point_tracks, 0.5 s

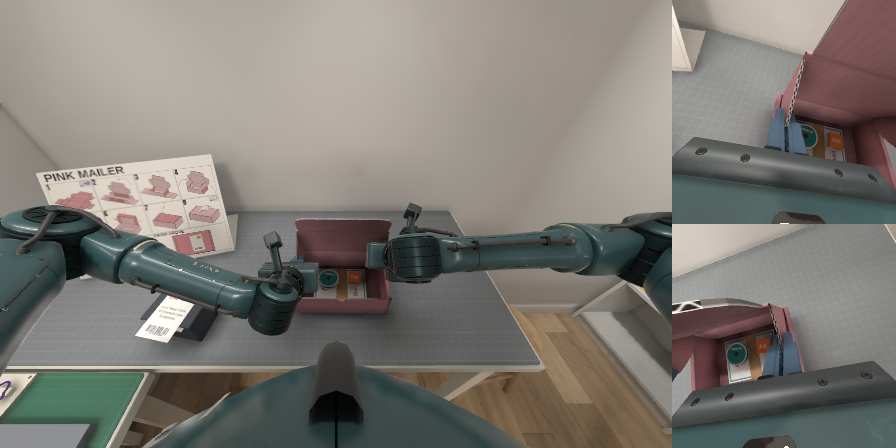R 117 78 521, 3 15 99, 100 6 -4, 2. L -89 89 535, 1 -16 99, 100 -1 -1, 2. Base. Head 0 42. Camera 1406, 0 -74 -67
0: (398.4, 256.1, 0.402)
1: (380.5, 256.1, 0.521)
2: (390.1, 256.7, 0.520)
10: (286.6, 280.9, 0.416)
11: (302.3, 260.2, 0.535)
12: (293.1, 260.3, 0.535)
base: (0.000, 0.000, 0.000)
head: (0.001, 0.735)

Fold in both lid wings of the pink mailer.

0: (398.7, 286.5, 0.406)
1: (381.0, 267.5, 0.526)
2: (389.7, 267.8, 0.525)
10: (285.9, 304.9, 0.429)
11: (301.9, 269.6, 0.540)
12: (293.6, 269.5, 0.541)
head: (0.001, 0.733)
